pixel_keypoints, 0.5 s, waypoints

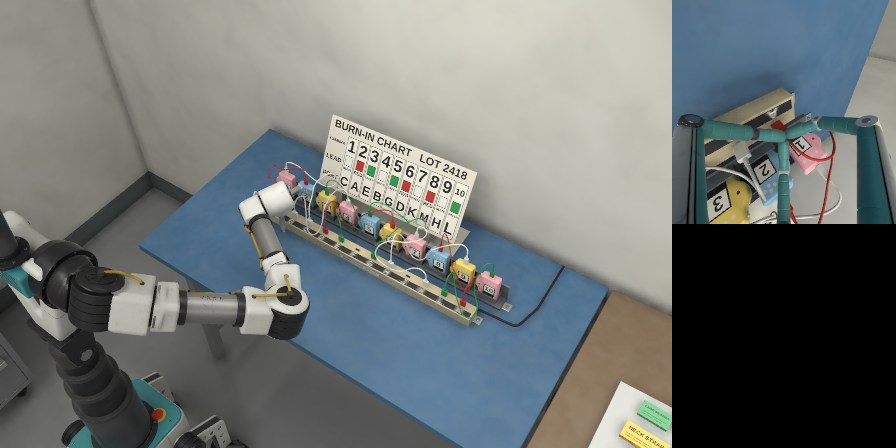R -168 -59 2024, -6 2 100, -15 -99 1, 1, tips 0 -4 164, 8 4 167, -8 4 167. Base. Camera 2300, -4 -66 -75

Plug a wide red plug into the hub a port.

R443466487444479488442459488t500488504i505503501m495503501 B500500500
